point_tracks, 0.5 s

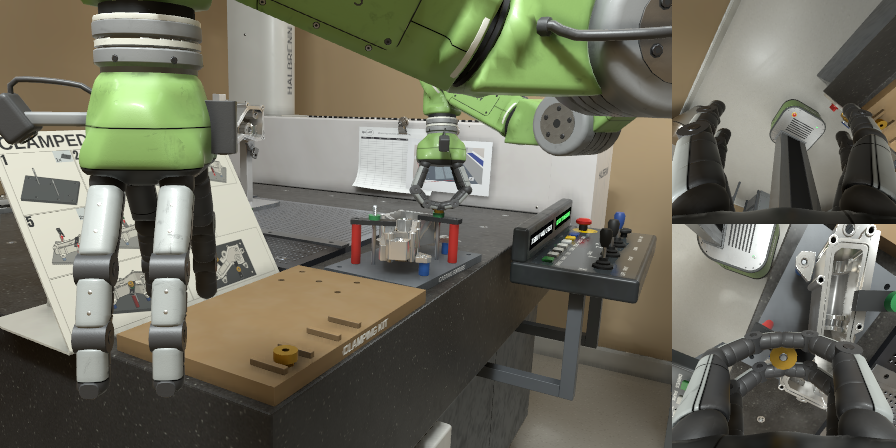R 197 -22 1103, -3 100 2, -100 -3 8, 0, tips 19 -6 129, 18 3 129, -18 5 129, -18 -4 129. L -110 59 363, -2 98 20, -9 -20 98, 126, tips 18 74 147, 18 -74 147, -18 -74 147, -18 74 147. Base. Camera 1157, 2 -98 -20
0: (440.0, 148.4, 1.100)
1: (443.1, 211.4, 1.102)
2: (432.5, 211.1, 1.104)
3: (0.019, -0.006, 0.129)
4: (0.018, 0.003, 0.129)
5: (-0.018, 0.005, 0.129)
6: (-0.018, -0.004, 0.129)
10: (151.5, 122.8, 0.339)
11: (180.5, 281.2, 0.434)
12: (130.4, 367.7, 0.292)
13: (0.018, 0.074, 0.147)
14: (0.018, -0.074, 0.147)
15: (-0.018, -0.074, 0.147)
16: (-0.018, 0.074, 0.147)
base: (0.000, 0.000, 0.000)

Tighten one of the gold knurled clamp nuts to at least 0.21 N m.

0: (451.0, 149.1, 1.088)
1: (439.6, 211.9, 1.095)
2: (434.7, 210.1, 1.114)
3: (0.018, 0.011, 0.117)
4: (0.018, -0.021, 0.109)
5: (-0.018, -0.021, 0.109)
6: (-0.018, 0.021, 0.109)
10: (152.1, 122.5, 0.339)
11: (181.0, 281.0, 0.434)
12: (131.2, 367.6, 0.292)
